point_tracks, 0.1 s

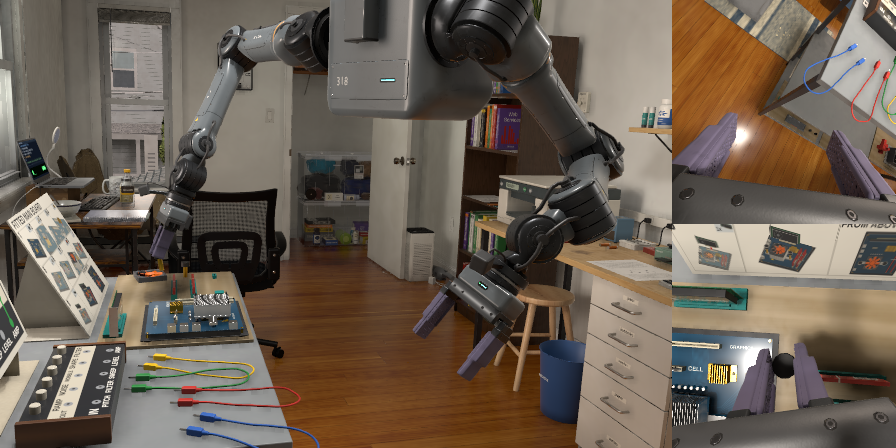R -446 70 1578, -38 92 0, -46 -19 87, 23. L 160 184 931, -62 79 4, -50 -44 74, 94. Camera 517, 3 -98 -18
0: (175.1, 206.5, 1.579)
1: (158.6, 252.8, 1.559)
2: (154.9, 248.9, 1.597)
10: (495.0, 284.4, 0.925)
11: (420.5, 326.4, 0.973)
12: (469.5, 371.8, 0.888)

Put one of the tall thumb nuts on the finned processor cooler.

0: (185.3, 209.2, 1.545)
1: (169.4, 256.3, 1.527)
2: (166.0, 254.6, 1.543)
10: (495.0, 284.4, 0.925)
11: (420.5, 326.3, 0.973)
12: (469.5, 371.7, 0.888)
